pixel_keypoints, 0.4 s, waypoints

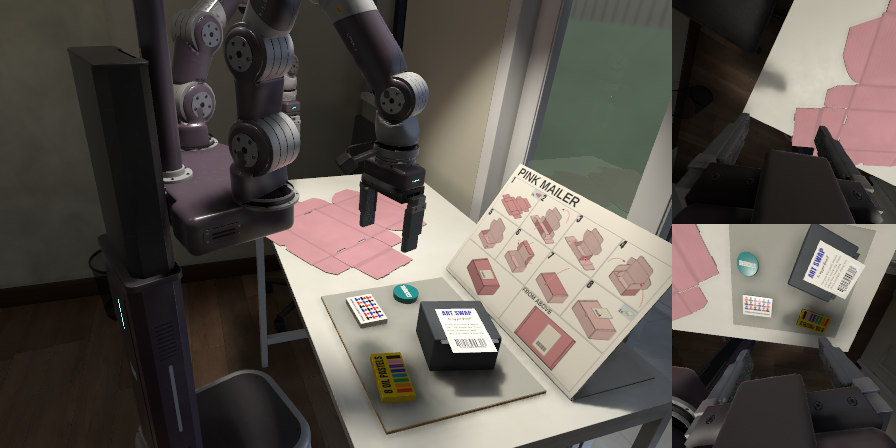R 87 11 784, -4 89 46, 60 39 -70, 94. L -159 -269 1460, -4 89 46, 60 39 -70, 94. Base. Camera 1433, 4 -89 -46

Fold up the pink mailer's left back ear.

R556408499527489499573529499 L449314499459379499440365499 B559475533
